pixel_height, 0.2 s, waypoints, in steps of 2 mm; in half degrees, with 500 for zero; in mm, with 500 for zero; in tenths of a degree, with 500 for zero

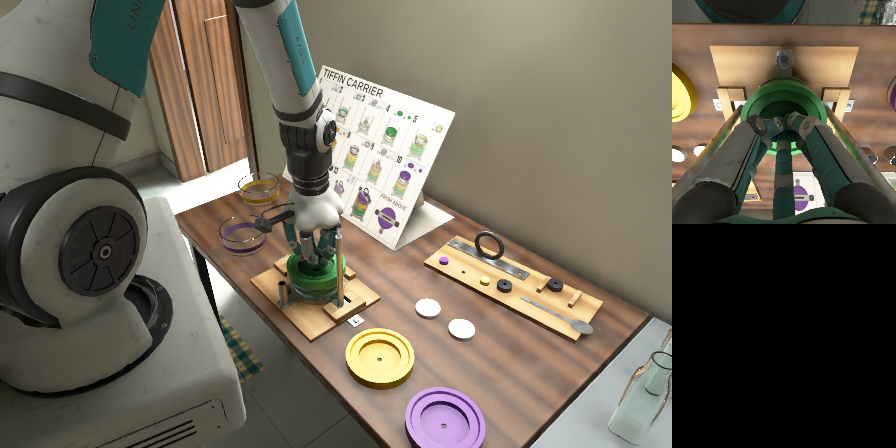R -52 550 679, 0 100 0, 26 0 97, 0, tips 0 -8 147, 9 -4 148, 7 6 147, -3 4 150, -9 -4 149. Base. Camera 1384, -2 57 82, 100 3 0

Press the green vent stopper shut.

R314244432500500500526t500484500i513497498m508514499r488517498l486496497 B500500500
